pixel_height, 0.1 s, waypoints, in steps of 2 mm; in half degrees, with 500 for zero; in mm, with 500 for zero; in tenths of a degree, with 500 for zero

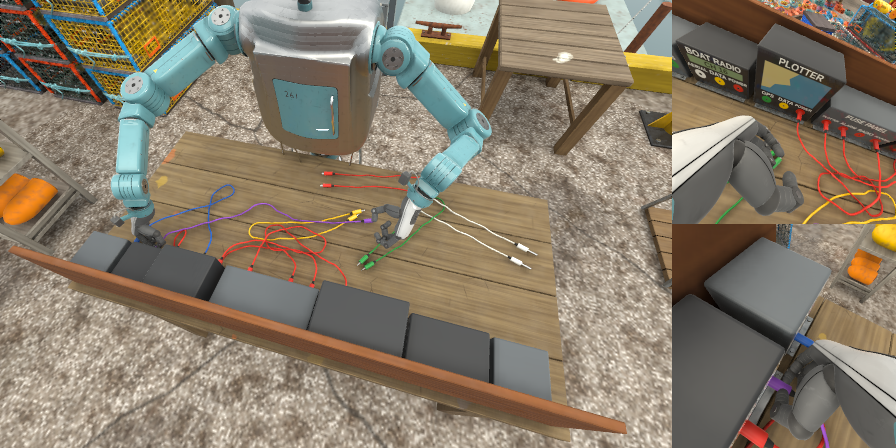R -560 816 409, 43 78 -44, -81 56 20, 1, tips 17 35 105, 18 57 108, 6 46 62. L 79 690 401, -79 57 22, -17 -56 81, 14, tips 17 -26 107, 17 -67 108, 7 -43 74. Base. Camera 1672, -2 86 51, 100 3 0

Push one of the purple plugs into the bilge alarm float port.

R160247428499499500500t501499500i500500500m500500500 L371227491501499500501t500500500i500500500m500500500 B500500500
